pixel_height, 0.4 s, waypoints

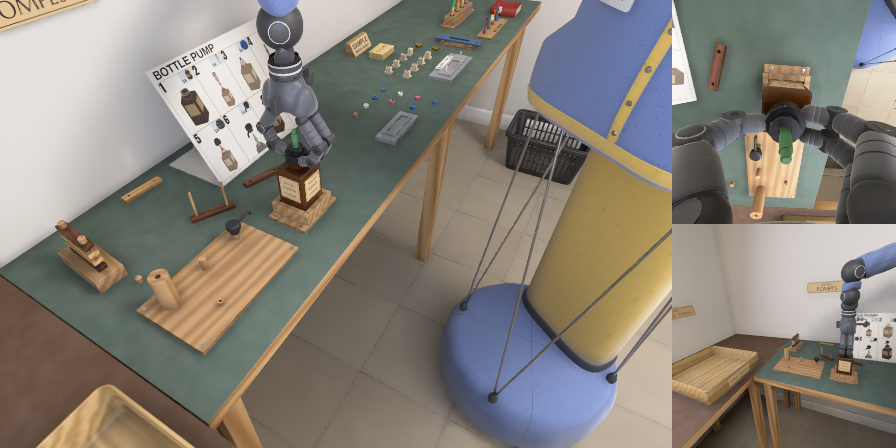R -100 504 729, 0 100 1, 86 1 -51, 38, tips 0 -31 159, 15 29 160, -15 29 160. Base. Camera 651, -2 69 72, 100 3 0

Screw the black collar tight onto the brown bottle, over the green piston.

R296156146500564501485t500509497i500493498m500492497
